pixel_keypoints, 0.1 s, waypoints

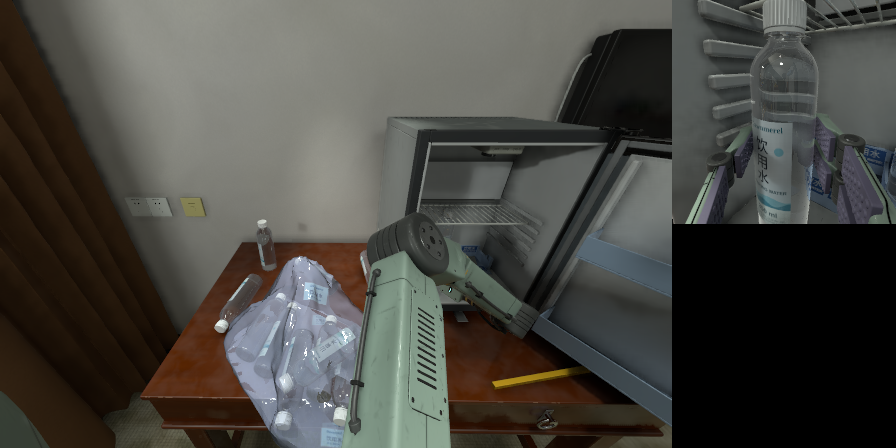R 253 105 699, -56 -40 72, 83 -27 50, 52. Base. Camera 582, 0 -88 -48

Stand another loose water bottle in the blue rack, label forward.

R609563586569538583582529573 B500499500
